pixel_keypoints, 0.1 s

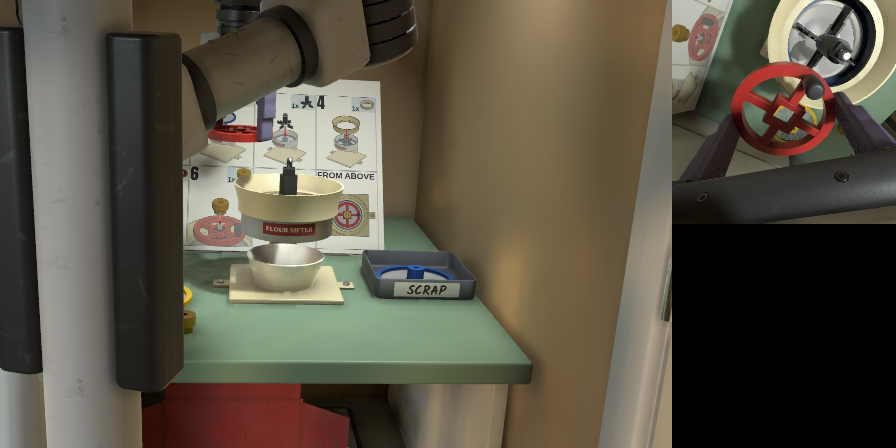R -130 -130 1076, -5 97 24, 76 19 -62, 86. Base. Camera 1221, 6 -97 -25

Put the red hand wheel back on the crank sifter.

R442219489414350487465363492 B500500500
